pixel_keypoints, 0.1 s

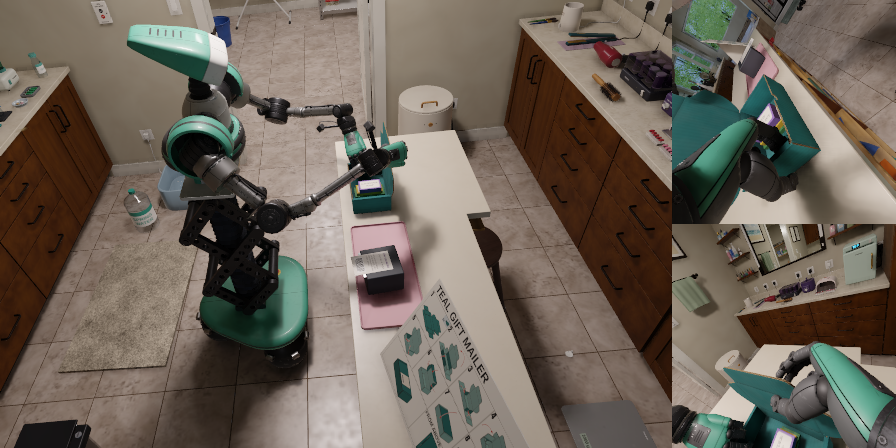R 175 -248 1538, -12 -18 98, 98 -20 8, 23, tips 15 28 124, 23 65 125, 6 66 125, -10 40 66, -22 39 59. L 88 -219 1803, 35 67 66, -7 -68 73, 29, tips 15 -25 124, 24 -69 126, 6 -69 126, -10 -40 66, -21 -39 60. Base. Camera 2007, -8 -72 -68

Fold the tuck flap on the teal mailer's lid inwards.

R561388500547388500557386500t500503500i500498500m500497500r500500500l500500500 L511378502521410499522419503t500497500i500505500m500504500r500500500l500500500 B500500500
